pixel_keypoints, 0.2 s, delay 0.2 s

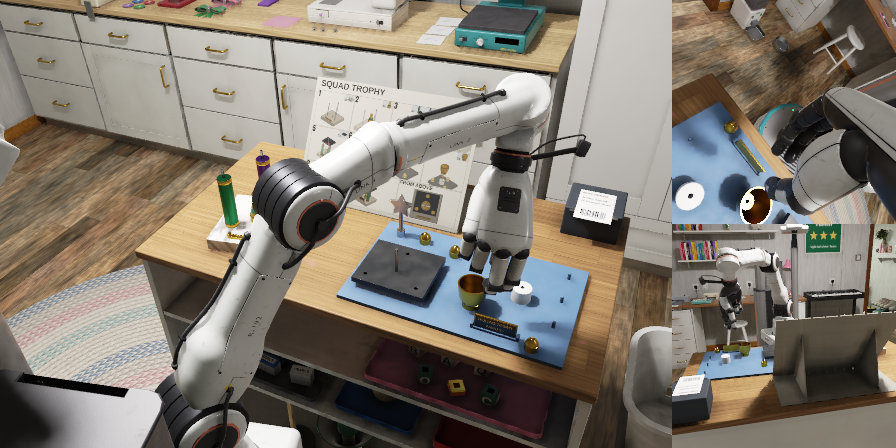R 283 82 1079, -3 65 76, -18 75 -64, 30, tips 21 41 177, 33 92 178, 9 92 178, -14 57 94, -30 55 84. Base. Camera 1650, -5 -80 -59

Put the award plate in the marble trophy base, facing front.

R670532529664593513659618515t500500500i500500500m500499500r500500500l500500500 B500500500
